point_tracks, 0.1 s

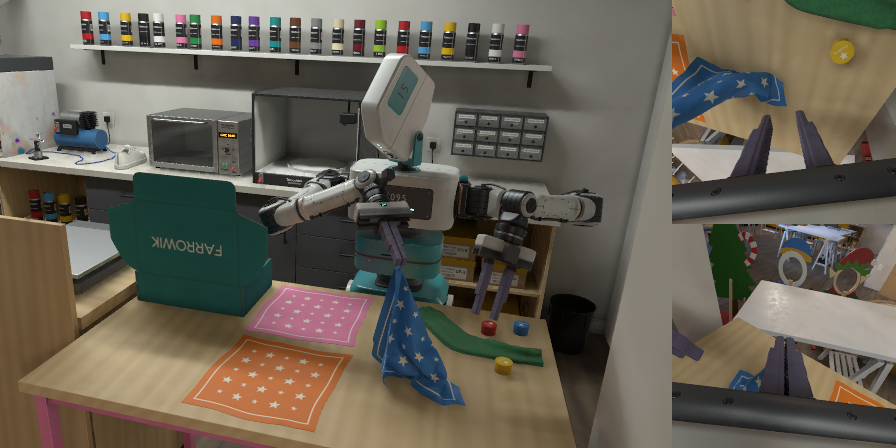R 141 77 1197, 21 69 -69, -97 5 -25, 2. L 340 200 1231, -30 95 -2, 94 30 13, 34. Base. Camera 747, 4 -95 -32
0: (384.0, 220.6, 1.280)
1: (403.6, 257.5, 1.200)
2: (394.4, 258.1, 1.194)
10: (500.2, 260.4, 1.234)
11: (495.4, 314.2, 1.234)
12: (473.7, 307.5, 1.227)
base: (0.000, 0.000, 0.000)

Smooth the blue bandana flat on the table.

0: (381.3, 227.6, 1.280)
1: (400.7, 264.9, 1.199)
2: (392.3, 265.5, 1.194)
10: (500.3, 260.4, 1.234)
11: (495.5, 314.2, 1.234)
12: (473.8, 307.4, 1.227)
